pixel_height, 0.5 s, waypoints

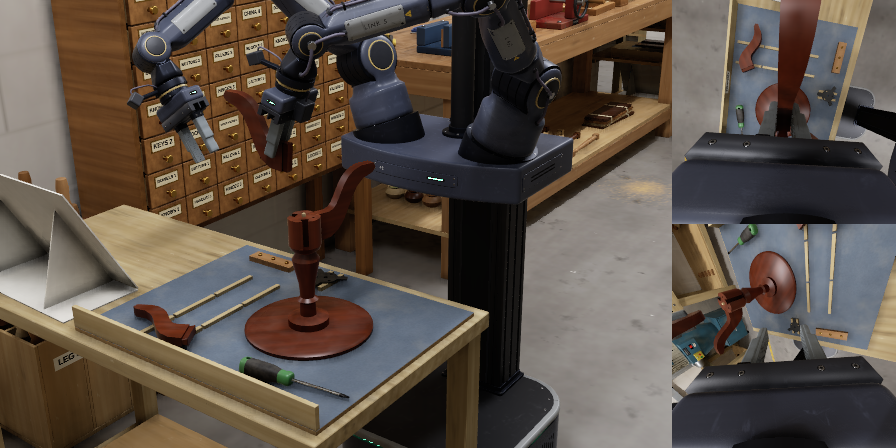R -278 526 1734, 45 84 -31, -62 54 57, 46. L -126 481 1592, -31 94 16, 54 3 84, 17. Base. Camera 848, -1 37 93, 100 3 0

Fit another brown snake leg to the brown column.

R181217207463453535505 L278181306500481491483 B500500500
